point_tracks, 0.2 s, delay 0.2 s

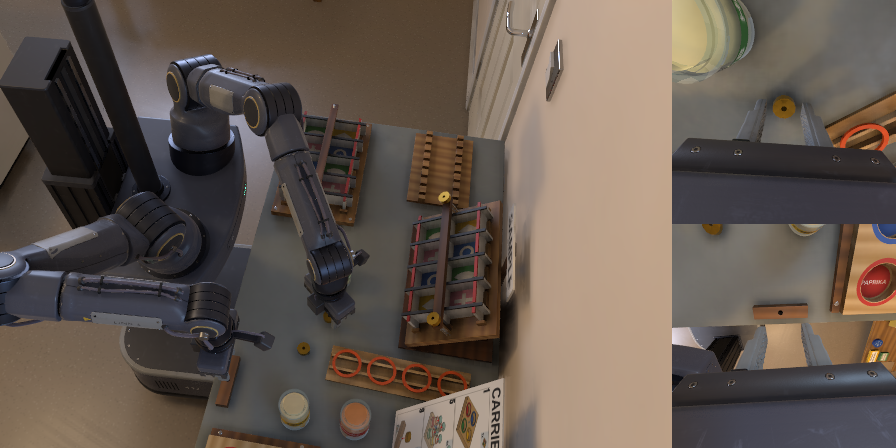R -204 257 1162, -2 55 83, -12 83 -55, 40. L -15 193 1339, -2 55 84, 62 66 -42, 40. Base. Camera 1245, 1 -55 -83
0: (215.9, 335.6, 1.062)
1: (228.5, 346.6, 1.179)
2: (221.6, 377.3, 1.146)
10: (328.5, 287.7, 1.239)
11: (336.7, 323.9, 1.326)
12: (319.4, 303.5, 1.352)
base: (0.000, 0.000, 0.000)

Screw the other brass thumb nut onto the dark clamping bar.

0: (215.9, 335.6, 1.062)
1: (228.4, 346.5, 1.179)
2: (221.5, 377.2, 1.146)
10: (328.4, 289.3, 1.245)
11: (336.6, 325.3, 1.332)
12: (319.5, 305.0, 1.358)
